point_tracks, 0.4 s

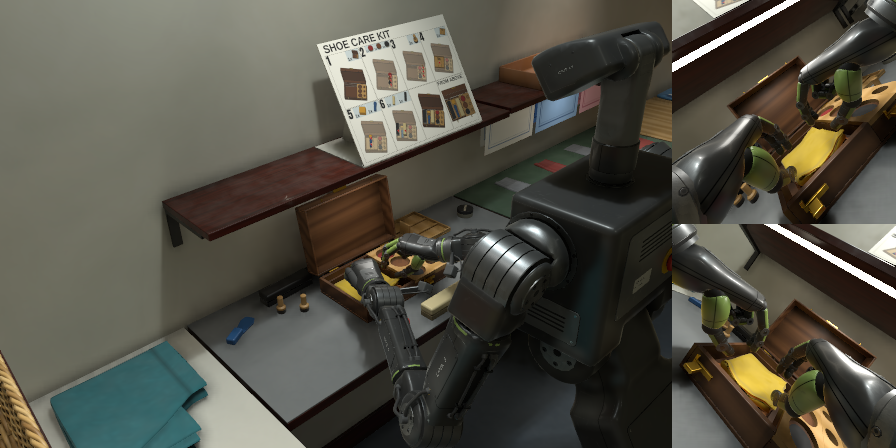R 142 112 1523, -50 60 62, -76 -65 2, 25, tips 15 27 124, 24 67 125, 6 67 125, -10 40 66, -22 40 58. L 72 148 1473, -9 42 90, 25 89 -39, 24, tips 15 -27 124, 24 -66 125, 6 -66 125, -10 -41 65, -22 -40 58. Base. Camera 913, -6 -87 -48
0: (419.8, 239.6, 1.448)
1: (398.4, 273.5, 1.522)
2: (384.9, 261.8, 1.523)
3: (0.015, 0.027, 0.124)
4: (0.024, 0.067, 0.125)
5: (0.006, 0.067, 0.125)
6: (-0.010, 0.040, 0.066)
7: (-0.022, 0.040, 0.058)
10: (372.1, 266.5, 1.364)
11: (367.2, 292.6, 1.464)
12: (362.3, 275.8, 1.481)
13: (0.015, -0.027, 0.124)
14: (0.024, -0.066, 0.125)
15: (0.006, -0.066, 0.125)
16: (-0.010, -0.041, 0.065)
17: (-0.022, -0.040, 0.058)
base: (0.000, 0.000, 0.000)

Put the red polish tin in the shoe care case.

0: (423.4, 227.5, 1.425)
1: (404.9, 264.5, 1.498)
2: (390.4, 253.5, 1.501)
4: (0.024, 0.067, 0.126)
6: (-0.010, 0.040, 0.065)
7: (-0.021, 0.039, 0.059)
10: (373.5, 254.1, 1.340)
11: (369.6, 285.0, 1.434)
12: (364.4, 268.6, 1.454)
13: (0.015, -0.026, 0.124)
16: (-0.010, -0.040, 0.066)
17: (-0.021, -0.039, 0.059)
